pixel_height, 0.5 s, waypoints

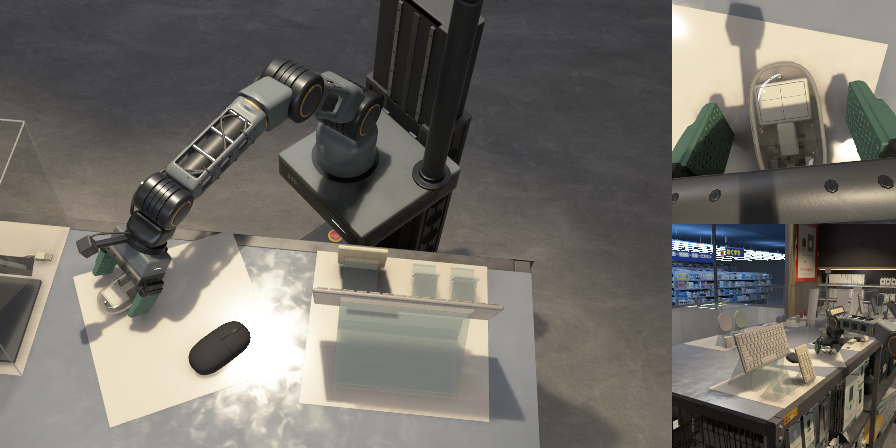R -321 1226 682, -44 80 -40, -67 0 74, 94. Camera 1251, 3 83 56, 100 -3 0

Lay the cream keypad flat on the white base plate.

R137267071486518485500
